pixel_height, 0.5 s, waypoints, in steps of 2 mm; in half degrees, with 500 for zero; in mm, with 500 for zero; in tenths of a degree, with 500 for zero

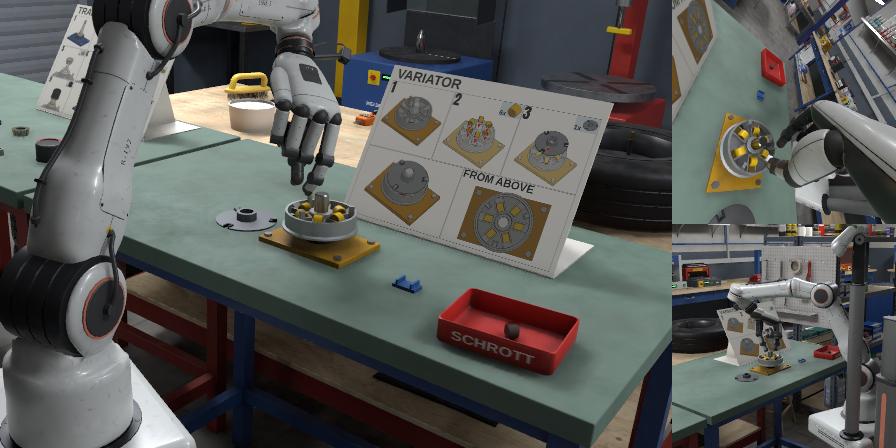R -39 396 1248, -21 97 -12, 45 -1 -89, 7, tips 31 48 176, 30 95 179, 8 57 91, -14 57 93, -30 55 85. Base. Camera 1376, 2 36 93, 100 -6 0

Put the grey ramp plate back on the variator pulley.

R296172493500501500501t498498501i500500500m500500500r500500499l500500500 B500500500
